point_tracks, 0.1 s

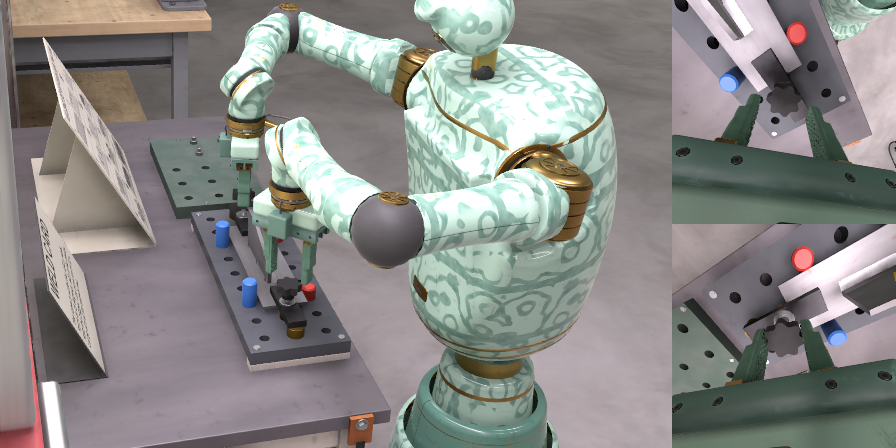R -166 -54 1918, -7 88 46, 5 47 -88, 37. L -73 71 1660, -6 88 47, 88 26 -39, 52. Base. Camera 965, 6 -88 -47
0: (244.9, 131.5, 1.863)
1: (243.5, 186.2, 1.943)
2: (242.7, 200.1, 1.893)
10: (291.0, 200.2, 1.603)
11: (308.4, 275.3, 1.646)
12: (268.1, 262.3, 1.674)
base: (0.000, 0.000, 0.000)

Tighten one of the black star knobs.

0: (244.7, 131.8, 1.863)
1: (243.0, 190.9, 1.927)
2: (242.7, 195.8, 1.909)
10: (291.1, 200.1, 1.603)
11: (308.5, 275.3, 1.646)
12: (268.2, 262.3, 1.674)
